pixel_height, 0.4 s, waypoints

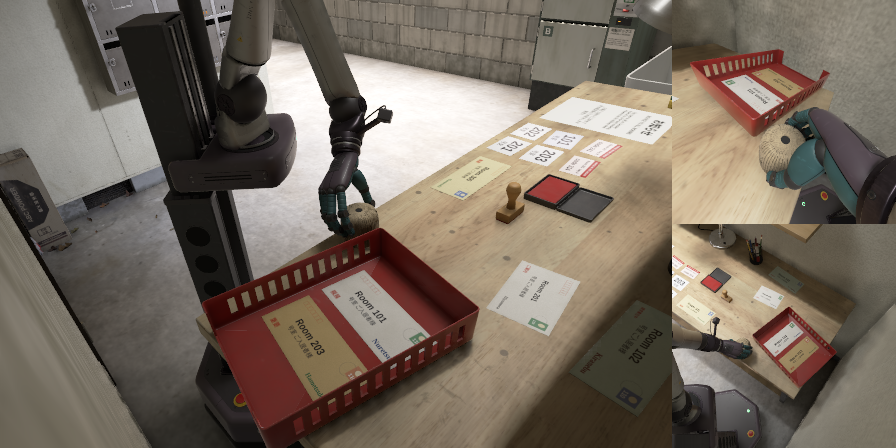R 6 509 736, 32 89 -32, -59 -9 -80, 69, tips 15 6 124, 21 89 125, 4 90 125, -12 85 122, -27 87 109. Camera 554, -5 57 82, 100 8 0

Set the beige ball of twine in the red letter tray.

R357194110500501500485t501507500i500495500m500496500r500499500l500498500
